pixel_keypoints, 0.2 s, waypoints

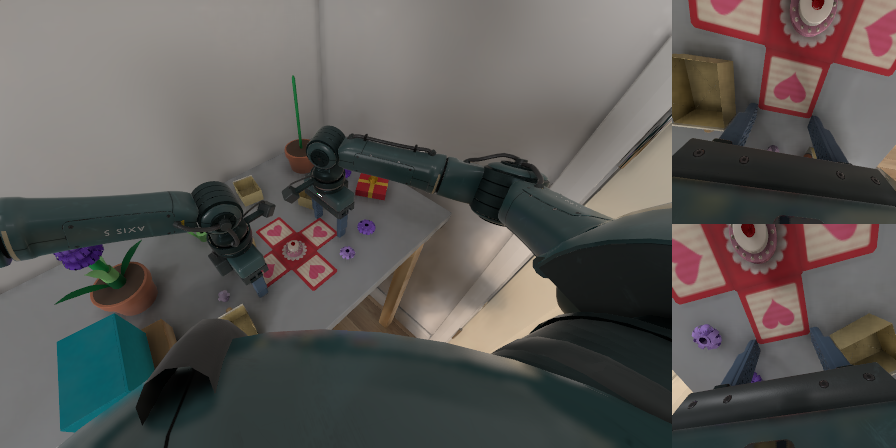R -15 -5 658, 1 64 77, -68 -56 47, 69. L -173 110 562, 1 64 77, 68 56 -47, 69. Base. Camera 1273, 0 -64 -76

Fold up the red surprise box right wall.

R491441504505512506482483501 L398529506426599510405560503 B500500500
